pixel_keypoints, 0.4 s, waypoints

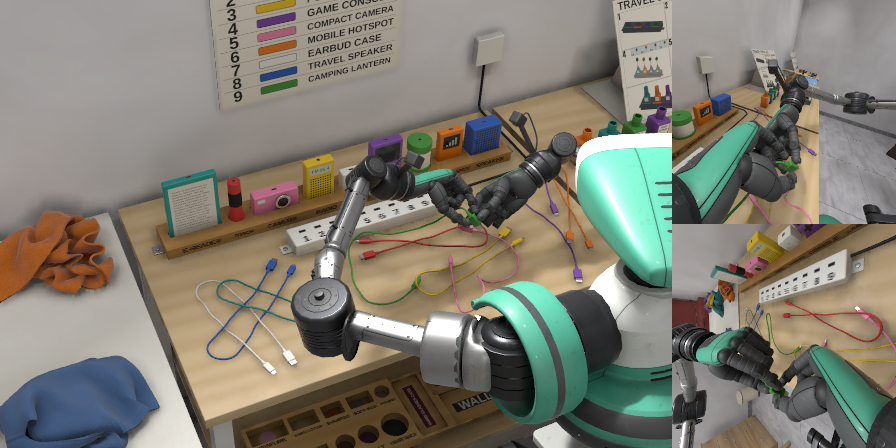R 265 -11 1744, -52 57 -64, -58 32 75, 4, tips 15 33 124, 16 59 126, 7 45 63, -10 43 56, -22 42 51. L 248 -17 1732, 68 71 17, -52 63 -58, 11, tips 15 -28 124, 16 -65 126, 6 -43 74, -10 -40 66, -21 -39 60. Base. Camera 1324, 1 -74 -67

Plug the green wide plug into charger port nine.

R664438500641487501635491499t501511497i502488496r500499500l501499500 L590418501629494502634482500t500501500i500500500m500500501l500500499 B500500500
